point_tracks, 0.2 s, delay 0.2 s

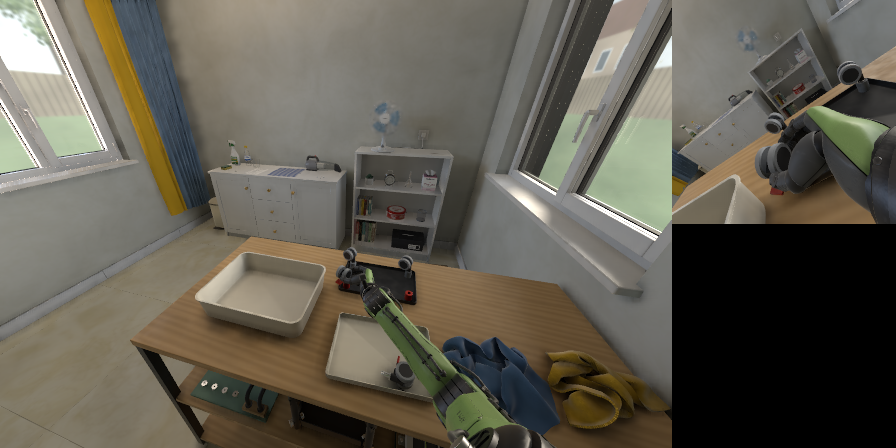R 45 193 857, -72 5 69, 64 -32 70, 42, tips 15 18 124, 24 75 125, 6 75 125, -10 43 55. Base. Head -35 28. Camera 1419, 0 -88 -47
0: (373.6, 277.6, 0.775)
1: (341.9, 278.0, 0.836)
2: (351.8, 270.2, 0.879)
3: (0.015, 0.018, 0.124)
4: (0.024, 0.075, 0.125)
5: (0.006, 0.075, 0.125)
6: (-0.010, 0.043, 0.055)
base: (0.000, 0.000, 0.000)
head: (-0.609, 0.486)

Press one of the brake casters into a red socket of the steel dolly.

0: (373.7, 279.0, 0.778)
1: (343.2, 278.3, 0.844)
2: (350.7, 272.4, 0.877)
3: (0.018, 0.059, 0.109)
4: (0.021, 0.053, 0.119)
5: (0.006, 0.055, 0.118)
6: (-0.010, 0.042, 0.056)
